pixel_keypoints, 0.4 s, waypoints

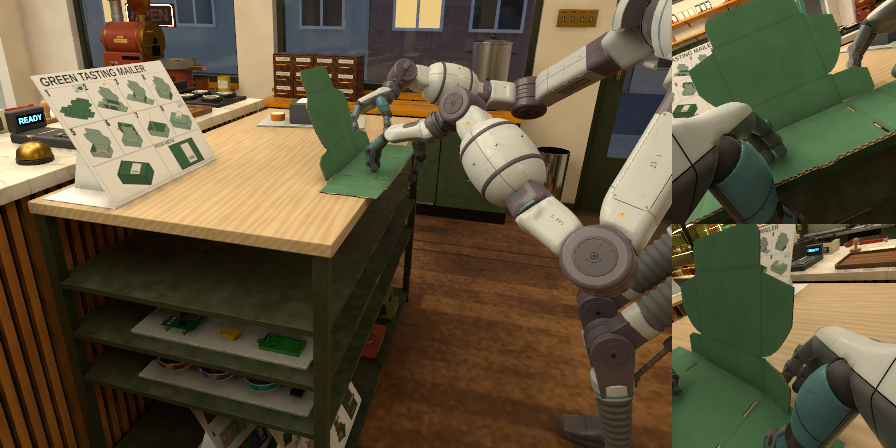R 110 -280 1517, 4 95 -32, -100 4 -2, 62, tips 22 17 153, 30 100 154, 5 99 155. L 152 -142 1288, -16 76 63, 92 34 -19, 78, tips 22 -9 153, 30 -107 154, 6 -107 154. Base. Camera 1240, 1 -92 -39

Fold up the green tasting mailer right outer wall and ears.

R542308465560359469536361461t500500500i500499500 L567361503573430503540414502t500500500i500500500m499500502 B500500500
